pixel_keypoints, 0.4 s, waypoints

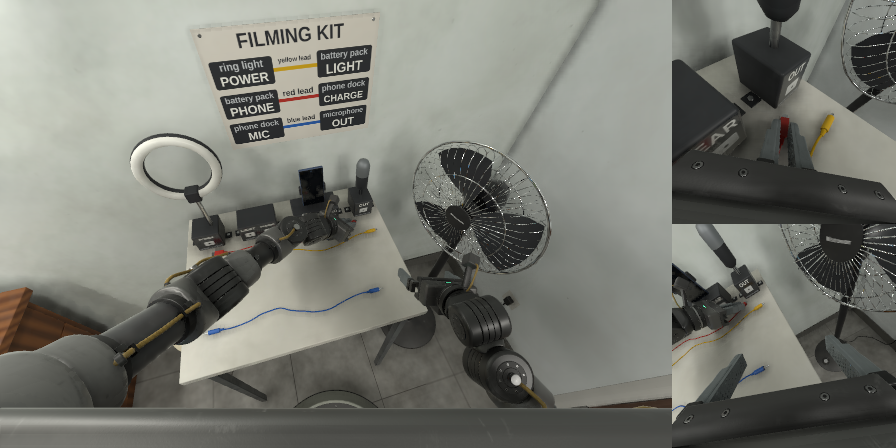R 218 125 665, -11 -19 98, 99 8 13, 110. L 47 -2 916, 56 -8 83, 71 56 -43, 12. Base. Head 0 52. Camera 740, 0 -61 -79

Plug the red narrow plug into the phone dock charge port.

R613608501562572501612576501 L496514420519510432515506428 B500500501
